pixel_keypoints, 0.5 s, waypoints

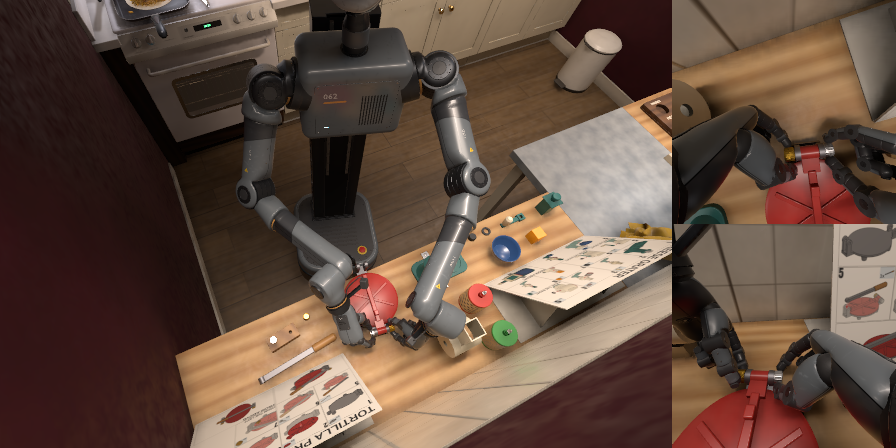R 93 306 1007, 53 33 78, 2 92 -40, 6, tips 17 33 121, 25 67 124, 6 44 65, -13 42 58. L 166 294 1015, -61 -12 78, -39 -82 -43, 13, tips 17 -26 123, 25 -67 125, 6 -44 74, -13 -40 66. Base. Camera 1070, 4 -45 -89

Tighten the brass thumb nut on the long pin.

R511653502532655500532664503t501510497i499486496m500499503r500499502 L591676500556648502559657498t500493500i500501500m500500500r500500500
